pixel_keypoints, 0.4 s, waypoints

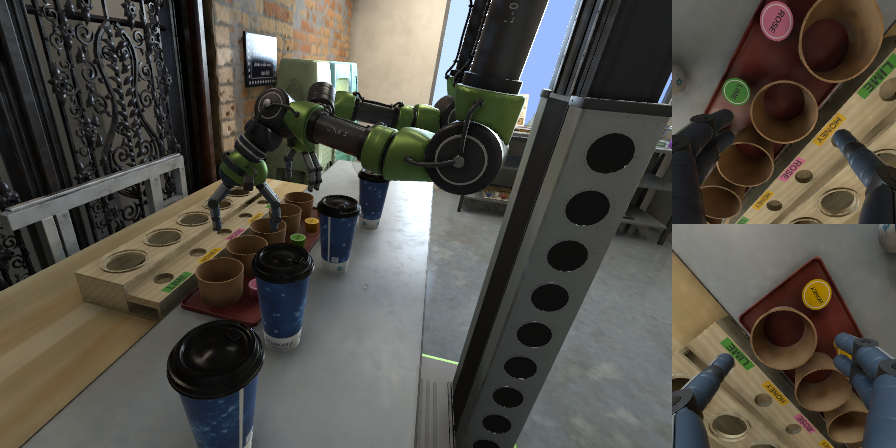R -102 -128 997, -7 90 43, 69 36 -63, 98, tips 0 -59 146, 12 57 147, -12 56 147. L -189 -2 723, -7 90 43, -97 4 -25, 97, tips 0 58 146, 12 -56 147, -12 -56 147. Base. Camera 438, 7 -90 -43

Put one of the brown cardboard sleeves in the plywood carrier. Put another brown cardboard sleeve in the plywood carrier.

R463400523451451518474468526t500500500i500500500m500500500 L409454533381533530439527532t500500500i500500500m500500500 B500500500
